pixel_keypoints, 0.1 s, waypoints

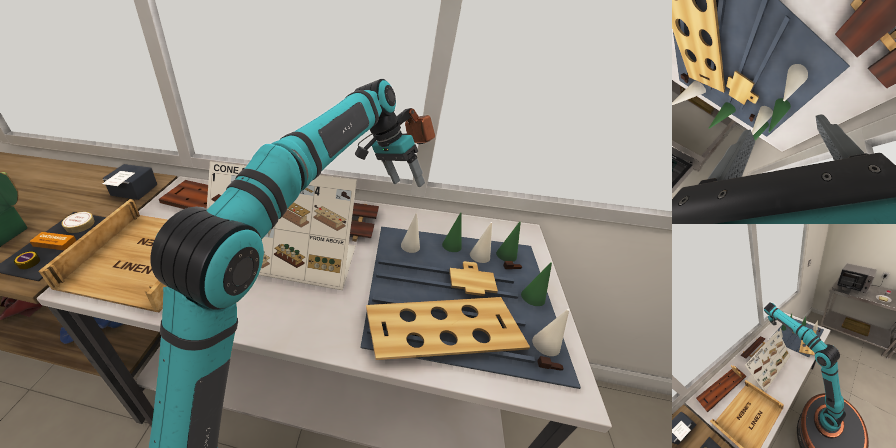R 189 -117 934, 44 78 45, -53 -18 83, 82. Camera 700, 1 -79 -61

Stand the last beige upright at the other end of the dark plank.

R581394472606464475584446482
